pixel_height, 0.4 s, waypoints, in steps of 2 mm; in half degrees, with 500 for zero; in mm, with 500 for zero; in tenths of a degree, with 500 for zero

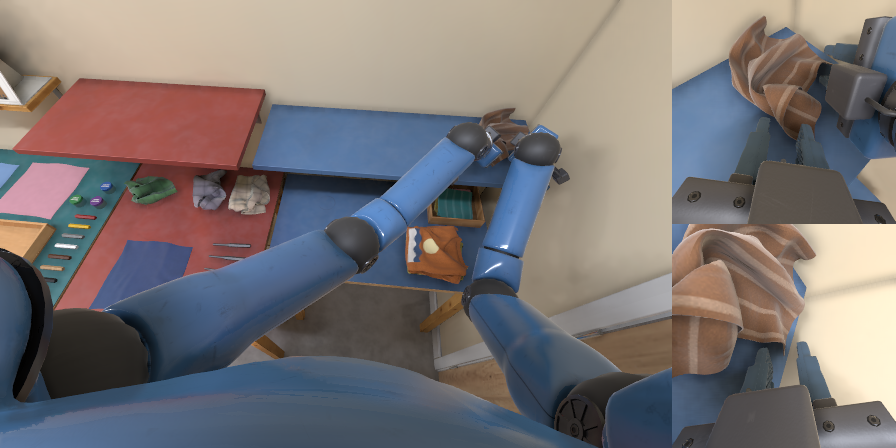R 513 540 570, 49 56 67, 46 -82 34, 29. L 391 534 551, 59 60 54, 58 14 -80, 31. Base. Camera 1705, 0 86 52, 100 0 0

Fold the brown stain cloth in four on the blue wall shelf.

R530140580500501500500 L487148578500501500500 B500500500
